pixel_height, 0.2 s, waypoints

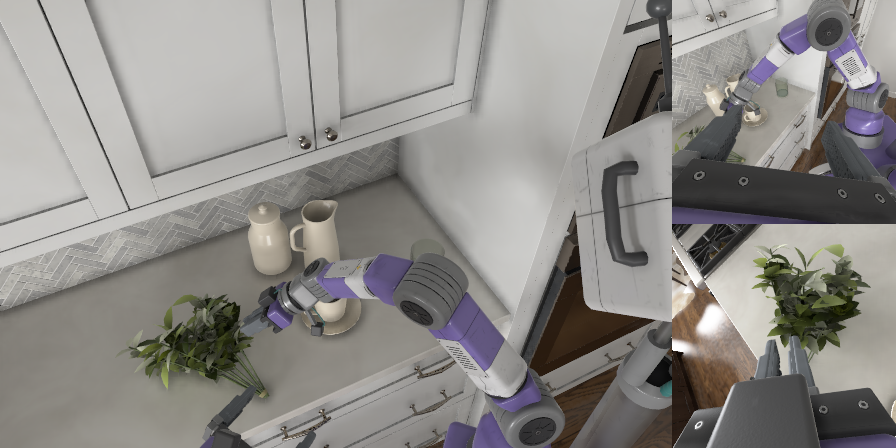R -233 1065 692, -76 64 -5, 11 21 97, 15. L -114 767 343, 44 36 82, 80 25 -54, 94. Camera 1304, -3 73 68, 100 4 0

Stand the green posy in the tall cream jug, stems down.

R251326225492508489533 L275419537
